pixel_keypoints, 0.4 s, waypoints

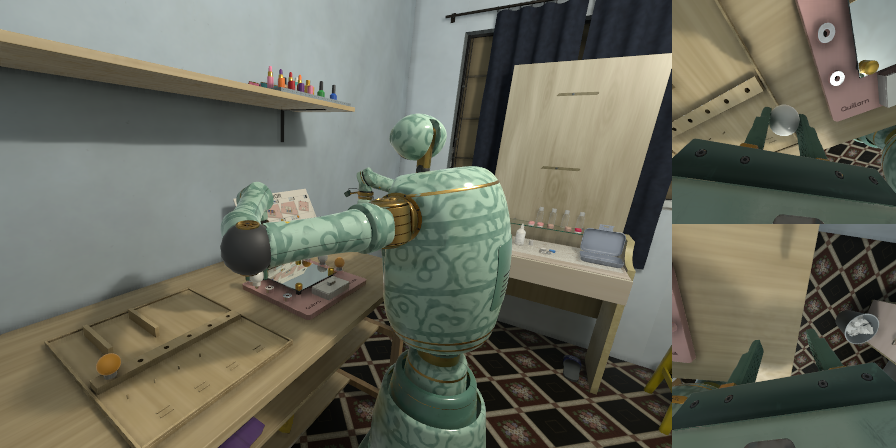R 120 7 1380, -5 96 26, 25 -24 94, 62. L -217 139 855, -5 97 25, 96 -3 28, 36. Base. Camera 500, 5 -97 -26

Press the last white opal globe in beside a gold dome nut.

R528461500 L449511590453570577447568599 B500500500
